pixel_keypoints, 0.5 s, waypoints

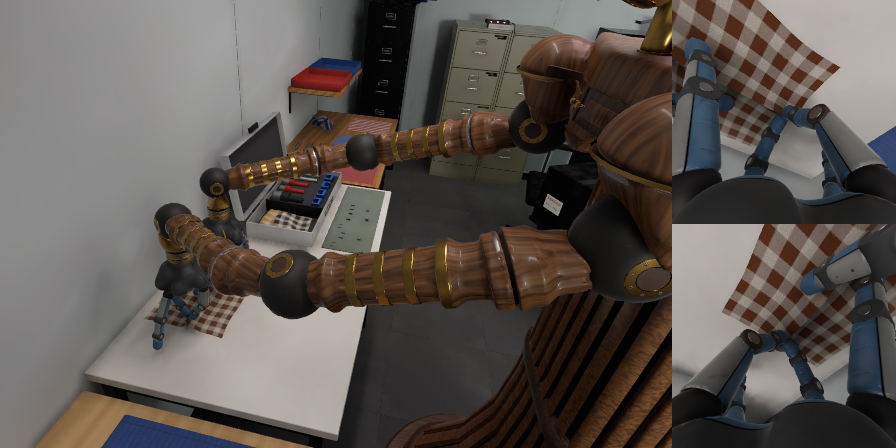R -338 129 1237, -6 85 53, -92 -25 29, 0, tips 0 -8 179, 126 0 173, 0 10 179, -115 0 177. L -382 231 1066, -6 85 53, 92 25 -30, 0, tips 0 10 179, 124 0 174, 0 -8 178, -115 0 177. Base. Camera 1640, 6 -85 -53

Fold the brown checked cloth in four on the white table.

R385512499391562499386559499t500521486i504500497m500470478r500500500 L348575499357631499351627499t500479486i505500496m500528480r500500500 B500500500
